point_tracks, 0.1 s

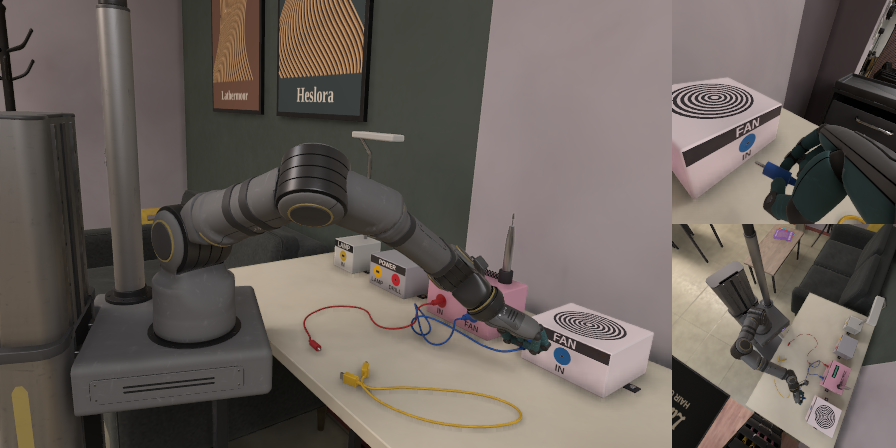R 336 222 837, 32 73 60, 76 19 -63, 3, tips 15 27 90, 15 48 91, 6 38 53. Base. Camera 460, 4 -97 -23
0: (518.8, 305.5, 0.765)
1: (518.1, 345.8, 0.844)
2: (531.1, 350.3, 0.830)
3: (0.015, 0.027, 0.090)
4: (0.015, 0.048, 0.091)
5: (0.006, 0.038, 0.053)
base: (0.000, 0.000, 0.000)

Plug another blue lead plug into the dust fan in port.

0: (530.6, 317.4, 0.764)
1: (537.1, 359.7, 0.835)
2: (548.0, 364.5, 0.820)
3: (0.016, 0.034, 0.087)
4: (0.016, 0.041, 0.088)
5: (0.006, 0.038, 0.052)
